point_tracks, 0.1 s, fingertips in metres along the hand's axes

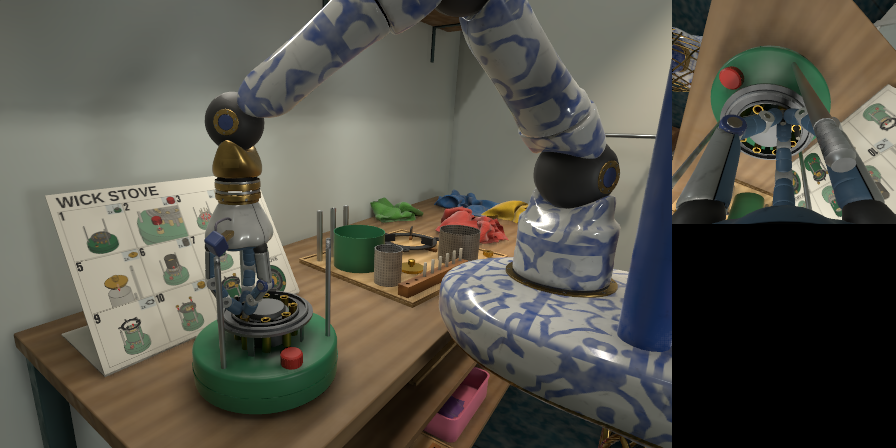R -133 115 594, -1 97 24, -82 -15 55, 3, tips 0 -11 146, 7 4 147, -9 5 146. Base. Camera 394, 1 -97 -25
0: (238.5, 221.8, 0.565)
1: (248.0, 305.3, 0.587)
2: (236.5, 301.1, 0.600)
3 thumb: (0.000, -0.011, 0.146)
4 index: (0.007, 0.004, 0.147)
5 middle: (-0.009, 0.005, 0.146)
base: (0.000, 0.000, 0.000)

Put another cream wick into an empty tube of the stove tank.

0: (238.5, 221.7, 0.565)
1: (247.0, 304.9, 0.588)
2: (237.2, 301.4, 0.599)
3 thumb: (0.000, -0.007, 0.144)
4 index: (0.002, 0.001, 0.143)
5 middle: (-0.003, 0.002, 0.144)
